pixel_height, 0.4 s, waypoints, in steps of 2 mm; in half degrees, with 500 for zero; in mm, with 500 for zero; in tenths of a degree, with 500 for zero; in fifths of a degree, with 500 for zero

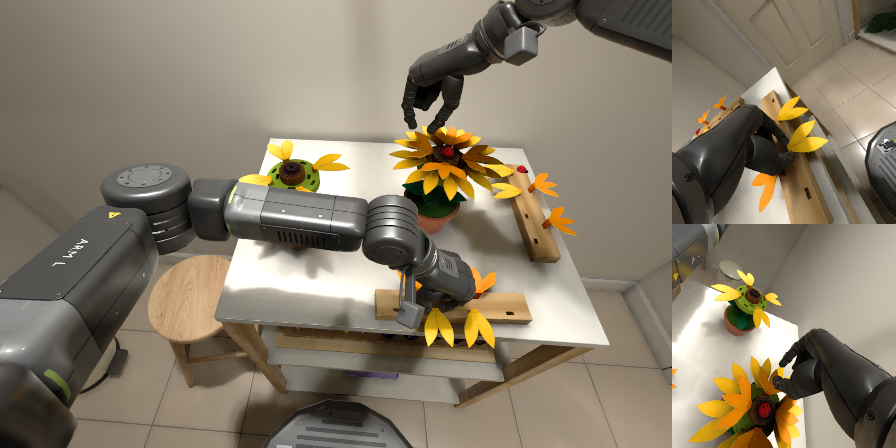R 141 311 446, 0 100 0, -91 -1 41, 7, tips 15 31 125, 15 62 126, 7 44 74, -10 40 66, -22 40 59. L 171 518 217, 0 100 -1, -100 0 4, 3, tips 15 -33 124, 16 -58 126, 6 -44 72, -10 -41 64, -21 -39 58. Base. Head 5 49. Camera 1359, 0 79 61, 100 1 0

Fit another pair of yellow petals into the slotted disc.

R422123524500500500499t500500500i499500500m500500499r500500499l500500499 L438302426491500500498t500498500i500502500m500500500r500500500l500500501 B500500500
